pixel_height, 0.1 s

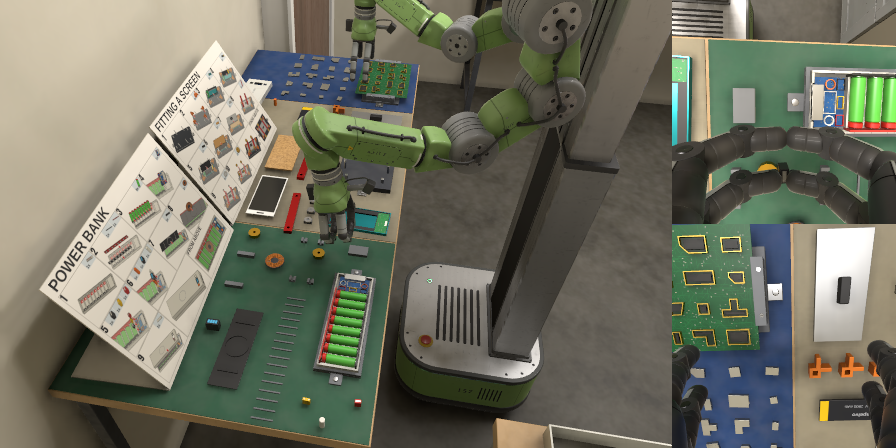R 89 761 1475, 0 100 0, -18 0 -98, 126, tips 18 -74 147, 18 74 147, -18 74 147, -18 -74 147. L 23 808 801, 20 97 -11, -18 -8 -98, 0, tips 19 8 130, 18 -5 130, -18 -9 132, -18 10 132. Base. Camera 899, 1 69 72, 100 -1 0

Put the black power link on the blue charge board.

R362064139500500500500 L341235092500500500500t500499499i500501499m500505497r500495497 B465537500
